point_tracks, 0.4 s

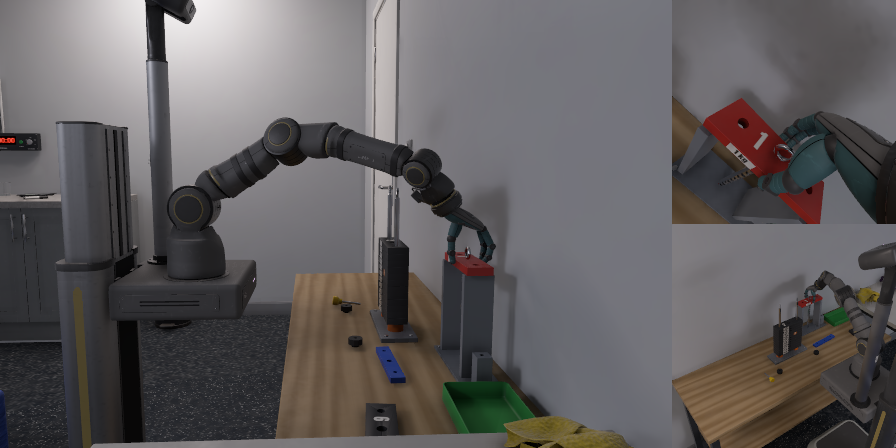R 275 72 1070, -1 99 15, 100 0 7, 49, tips 13 9 105, 19 71 106, 4 71 106. Base. Camera 438, 0 -99 -13
0: (469.4, 200.5, 1.052)
1: (450.3, 257.8, 1.067)
2: (482.8, 257.6, 1.072)
3: (0.013, 0.009, 0.105)
4: (0.019, 0.071, 0.106)
5: (0.004, 0.071, 0.106)
base: (0.000, 0.000, 0.000)

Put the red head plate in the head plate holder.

0: (469.0, 201.4, 1.052)
1: (446.4, 258.6, 1.068)
2: (485.5, 258.5, 1.074)
3: (0.013, 0.000, 0.104)
4: (0.019, 0.080, 0.106)
5: (0.004, 0.079, 0.106)
